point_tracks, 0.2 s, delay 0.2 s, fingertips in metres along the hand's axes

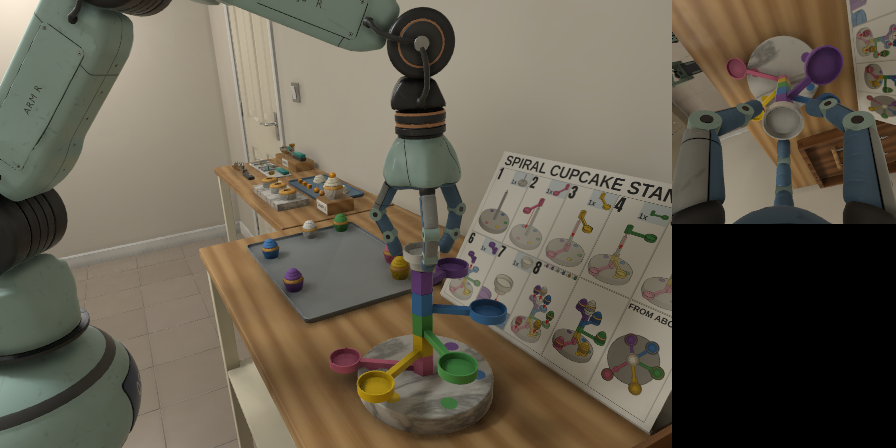R 112 33 627, 8 94 34, 87 10 -48, 56, tips 0 -36 146, 31 18 147, -32 18 146. Base. Camera 1344, -8 -94 -33
0: (419.9, 157.6, 0.587)
1: (394.2, 244.7, 0.645)
2: (450.2, 252.2, 0.608)
3 thumb: (0.000, -0.036, 0.146)
4 index: (0.031, 0.018, 0.147)
5 middle: (-0.032, 0.018, 0.146)
base: (0.000, 0.000, 0.000)

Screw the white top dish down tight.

0: (419.9, 157.8, 0.586)
1: (394.6, 254.4, 0.615)
2: (447.2, 243.3, 0.637)
4 index: (0.031, 0.019, 0.147)
5 middle: (-0.031, 0.018, 0.146)
